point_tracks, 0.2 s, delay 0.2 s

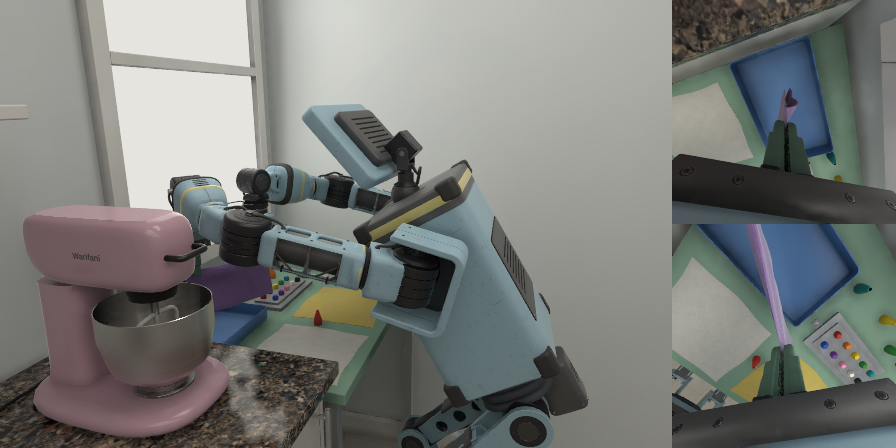R -213 87 1361, 4 97 24, -64 -16 75, 3. L -358 119 1248, 3 97 24, -63 -17 76, 3. Base. Camera 609, -3 -97 -24
0: (255.1, 212.3, 1.331)
1: (260.6, 255.2, 1.352)
2: (256.4, 253.5, 1.369)
10: (190.0, 223.8, 1.220)
11: (192.9, 268.4, 1.257)
12: (196.6, 270.6, 1.240)
base: (0.000, 0.000, 0.000)

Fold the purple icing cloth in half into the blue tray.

0: (255.1, 212.3, 1.331)
1: (261.0, 255.3, 1.351)
2: (256.1, 253.4, 1.370)
10: (189.9, 223.9, 1.220)
11: (192.6, 268.3, 1.258)
12: (196.8, 270.7, 1.239)
base: (0.000, -0.001, 0.001)
